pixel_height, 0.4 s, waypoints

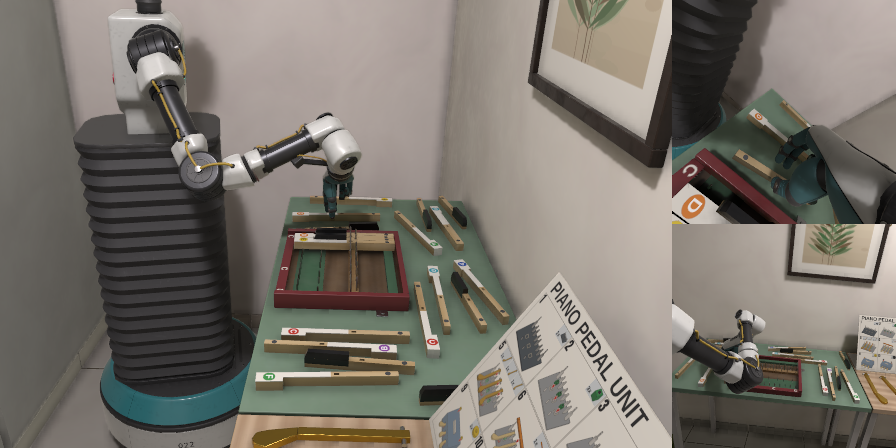R 0 588 1364, 1 100 4, -9 -3 100, 18, tips 15 31 125, 24 63 125, 7 63 125, -10 40 66, -21 40 59. Base. Camera 665, 1 42 91, 100 -2 0

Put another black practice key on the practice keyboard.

R326216052501497502499t500500500i500500500m500500500r500500500l500500500 B500500500
